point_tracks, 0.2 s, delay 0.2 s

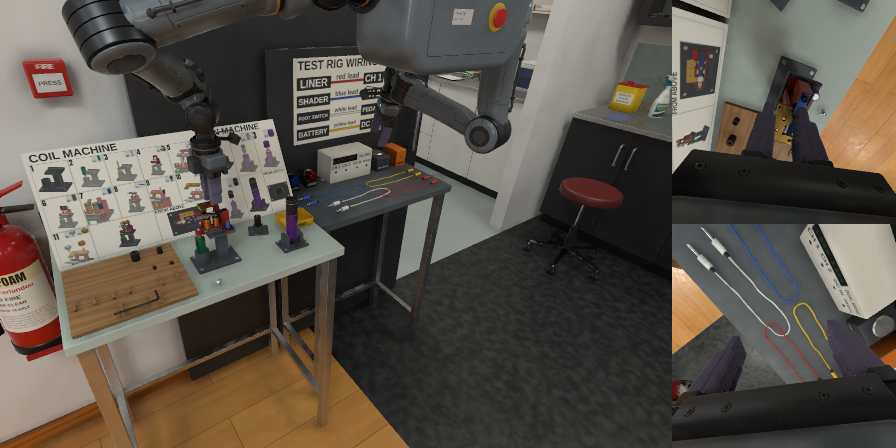R 147 -302 1343, -21 77 60, -17 -63 76, 94. L -312 -69 989, -5 86 51, 70 39 -59, 23. Base. Camera 1523, 5 -86 -51
0: (387.8, 101.6, 1.271)
1: (381.9, 142.9, 1.300)
2: (373.6, 127.7, 1.386)
10: (205.9, 150.9, 0.927)
11: (216.1, 199.0, 0.976)
12: (207.4, 193.0, 1.001)
base: (0.000, 0.000, 0.000)

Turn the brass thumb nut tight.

0: (387.8, 101.5, 1.271)
1: (381.8, 142.8, 1.299)
2: (373.5, 127.6, 1.386)
10: (205.8, 150.8, 0.927)
11: (220.3, 196.1, 0.990)
12: (203.0, 195.7, 0.987)
